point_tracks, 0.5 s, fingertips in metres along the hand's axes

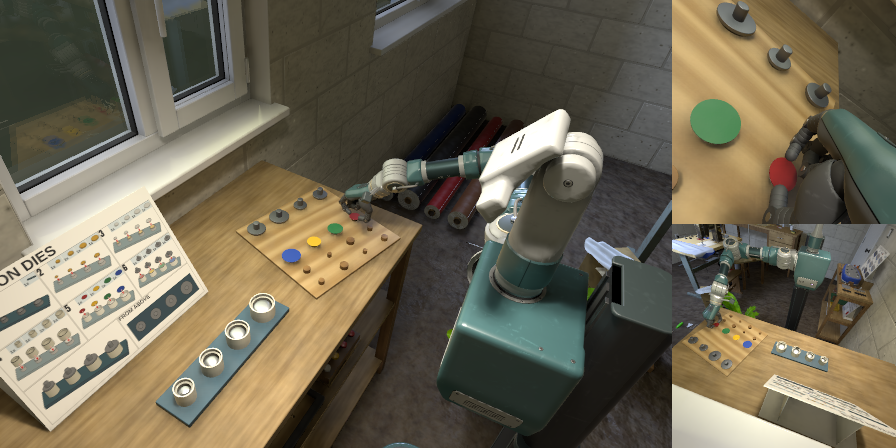R 57 -19 1374, -5 76 65, -78 -44 45, 16, tips 17 25 106, 17 67 107, 7 44 68, -10 40 60, -21 40 55. Base. Camera 889, 6 -76 -65
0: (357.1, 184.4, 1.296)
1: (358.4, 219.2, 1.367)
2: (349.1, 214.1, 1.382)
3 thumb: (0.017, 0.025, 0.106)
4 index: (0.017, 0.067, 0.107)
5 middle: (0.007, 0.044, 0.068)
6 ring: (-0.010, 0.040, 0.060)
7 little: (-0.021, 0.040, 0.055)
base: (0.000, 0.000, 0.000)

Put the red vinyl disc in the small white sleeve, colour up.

0: (356.3, 179.0, 1.277)
1: (355.7, 213.6, 1.350)
2: (350.2, 210.6, 1.359)
3 thumb: (0.017, 0.028, 0.105)
4 index: (0.017, 0.064, 0.106)
5 middle: (0.007, 0.045, 0.064)
6 ring: (-0.010, 0.041, 0.058)
7 little: (-0.021, 0.041, 0.053)
